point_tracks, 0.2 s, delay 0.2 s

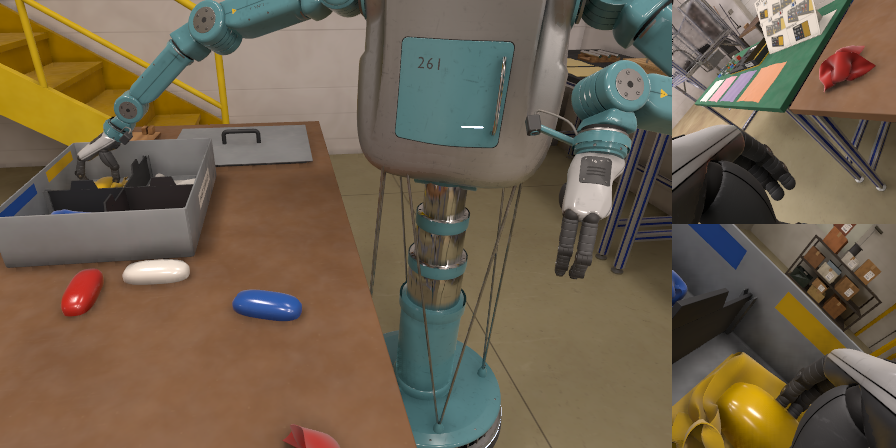R -593 -99 1183, -2 88 48, -99 3 -10, 44, tips 15 15 125, 21 74 126, 4 74 125. L 306 45 624, 0 88 48, 35 -45 82, 34, tips 15 -22 124, 21 -71 125, 4 -71 125. Base. Camera 510, 0 -88 -48
0: (89.9, 138.3, 1.126)
1: (113.7, 183.8, 1.187)
2: (87.5, 184.3, 1.180)
3: (0.015, 0.015, 0.125)
4: (0.021, 0.074, 0.126)
5: (0.004, 0.074, 0.125)
10: (587.7, 173.0, 0.566)
11: (563.5, 246.7, 0.646)
12: (565.5, 267.3, 0.602)
13: (0.015, -0.022, 0.124)
14: (0.021, -0.071, 0.125)
15: (0.004, -0.071, 0.125)
base: (0.000, 0.000, 0.000)

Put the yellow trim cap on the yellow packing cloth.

0: (89.9, 138.3, 1.126)
1: (118.5, 183.7, 1.188)
2: (82.5, 184.4, 1.179)
3: (0.015, 0.006, 0.124)
4: (0.021, 0.087, 0.125)
5: (0.004, 0.087, 0.125)
10: (587.7, 172.9, 0.566)
11: (563.5, 246.6, 0.646)
12: (565.5, 267.3, 0.602)
15: (0.004, -0.072, 0.125)
